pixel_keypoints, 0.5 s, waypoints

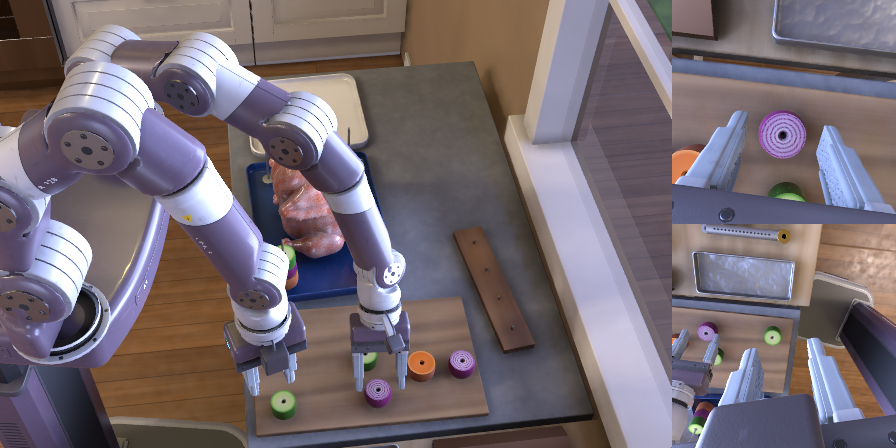R -90 206 1222, 0 65 76, -92 30 -25, 40. L 73 263 1520, 2 89 46, -100 4 -3, 59. Base. Camera 2195, 0 -65 -76

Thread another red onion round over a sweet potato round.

R428651500 L540656522517745521563742521 B500500500
